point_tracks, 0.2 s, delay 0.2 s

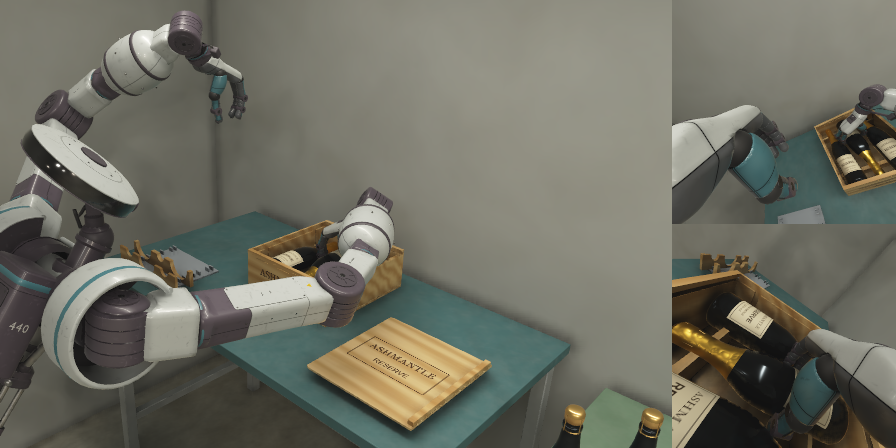R -2 119 1968, -5 92 40, -73 -31 61, 85, tips 19 4 153, 29 109 155, 6 109 155. L -297 -302 1757, -2 92 39, -56 31 -77, 46, tips 21 -25 153, 30 -92 155, 6 -91 154. Base. Camera 930, 4 -92 -38
0: (336.5, 226.2, 1.921)
1: (347.0, 267.9, 1.936)
2: (322.1, 256.0, 2.000)
3: (0.019, 0.004, 0.153)
4: (0.029, 0.109, 0.155)
5: (0.006, 0.109, 0.155)
10: (224.9, 68.6, 1.710)
11: (218.3, 115.2, 1.731)
12: (234.9, 110.8, 1.782)
13: (0.021, -0.025, 0.153)
14: (0.030, -0.092, 0.155)
15: (0.006, -0.091, 0.154)
base: (0.000, 0.000, 0.000)

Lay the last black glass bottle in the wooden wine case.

0: (336.8, 221.0, 1.914)
1: (348.0, 263.2, 1.928)
2: (321.7, 250.9, 1.995)
3: (0.019, 0.001, 0.153)
4: (0.029, 0.112, 0.155)
5: (0.006, 0.114, 0.154)
10: (224.7, 68.5, 1.710)
11: (218.2, 115.1, 1.731)
12: (234.8, 110.7, 1.782)
13: (0.021, -0.024, 0.153)
